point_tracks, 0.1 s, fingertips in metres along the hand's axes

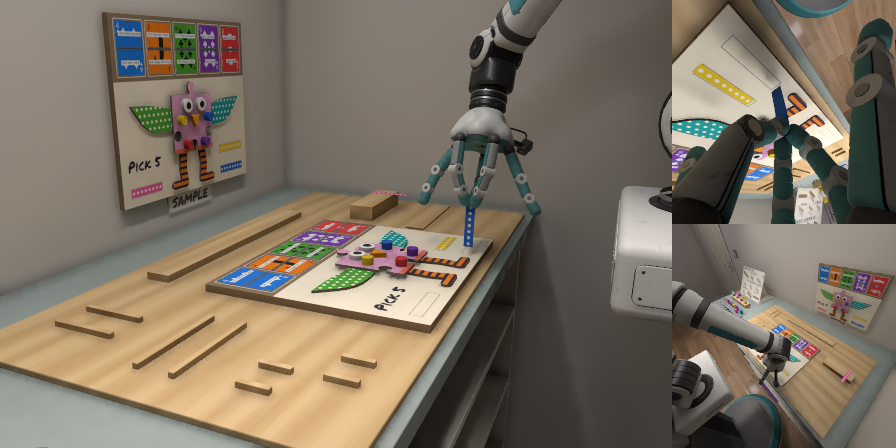R 221 -39 1003, -18 97 -13, -39 -19 -90, 0, tips 0 -6 146, 95 -31 143, 5 7 147, -7 7 146, -89 -29 145. Base. Camera 336, 0 -96 -27
0: (483.0, 127.9, 1.018)
1: (472.7, 200.1, 1.012)
2: (470.3, 197.2, 0.994)
3 thumb: (0.000, -0.006, 0.146)
4 index: (0.095, -0.031, 0.143)
5 middle: (0.005, 0.007, 0.147)
6 ring: (-0.007, 0.007, 0.146)
7 little: (-0.089, -0.029, 0.145)
base: (0.000, 0.000, 0.000)

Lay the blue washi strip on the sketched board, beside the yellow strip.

0: (483.1, 128.2, 1.018)
1: (472.9, 200.3, 1.012)
2: (470.5, 197.6, 0.994)
3 thumb: (0.000, -0.001, 0.143)
4 index: (0.099, -0.032, 0.140)
5 middle: (0.001, 0.001, 0.143)
6 ring: (-0.003, 0.004, 0.143)
